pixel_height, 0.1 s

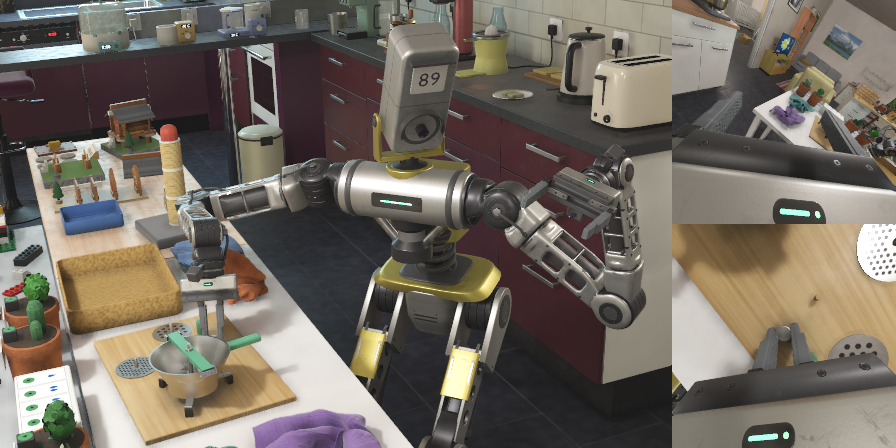R -290 847 1623, 2 94 -34, -100 0 -6, 19. L 355 552 1445, -66 12 -74, -74 -27 62, 110. Base. Camera 878, -2 36 93, 100 5 0

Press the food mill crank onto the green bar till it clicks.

R212329044500500500481 B500500500
